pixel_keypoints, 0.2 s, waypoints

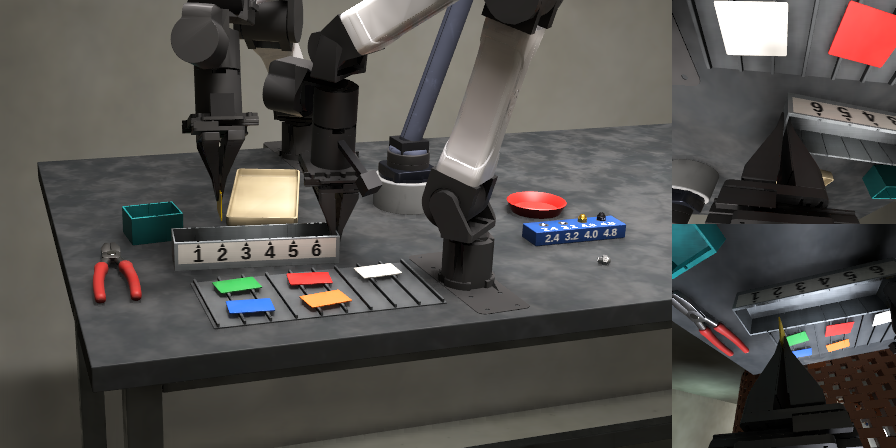R -148 -40 1389, 4 100 -1, 98 -4 19, 1. L -1 19 1430, -5 90 42, -98 4 -20, 1. Camera 513, 3 -94 -33

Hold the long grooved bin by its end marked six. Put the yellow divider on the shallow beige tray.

R379310500377452501389451500 L503392500492521500504520500
